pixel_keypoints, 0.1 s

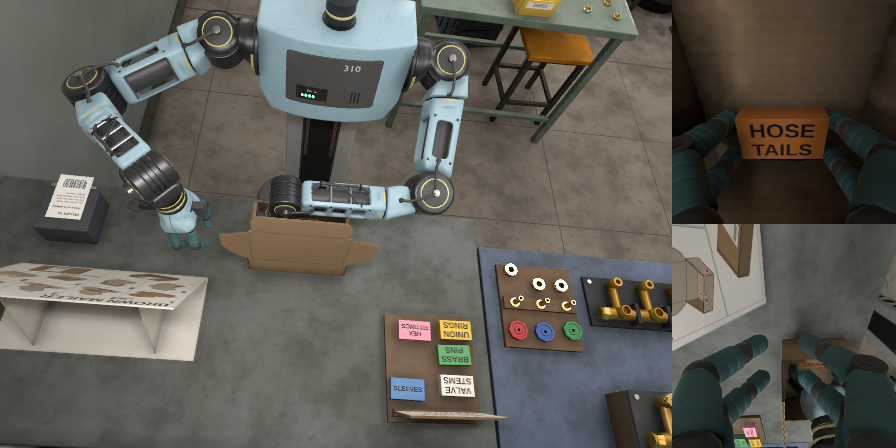R -286 18 943, 6 44 90, 4 -90 44, 26, tips 18 -21 131, 19 21 131, -19 21 131, -19 -21 131. L -155 39 1134, -23 44 87, -3 89 -46, 74, tips 19 43 131, 19 -46 131, -19 -46 131, -19 44 131. Base. Camera 1062, 12 -45 -89

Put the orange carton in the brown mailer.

R339470500359529498363495501t500500500i500501499m500501500r500500500 L443490500435553497438493503t500509500i500492500m500492500r500509500 B500500500
